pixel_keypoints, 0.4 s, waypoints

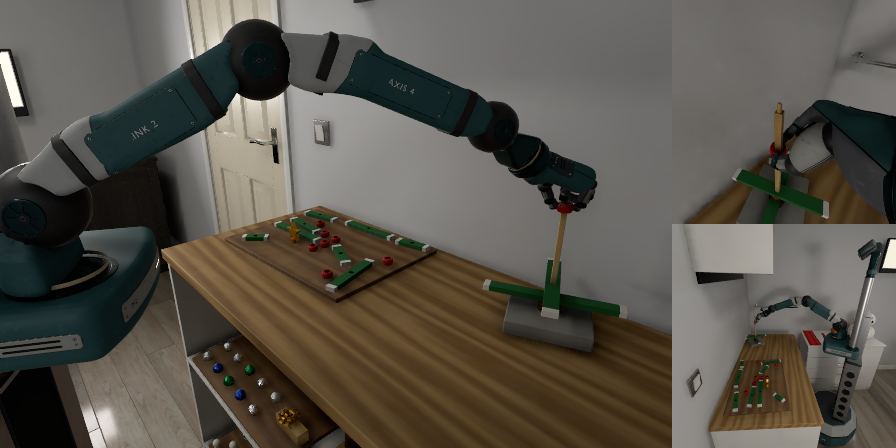R 409 -35 767, 33 54 78, 88 12 -45, 10, tips 15 30 124, 15 66 125, 6 44 63. Base. Camera 1322, -4 -94 -35

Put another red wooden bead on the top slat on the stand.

R724491548713542539725545546t501515495i502485496m500500500 B500500500
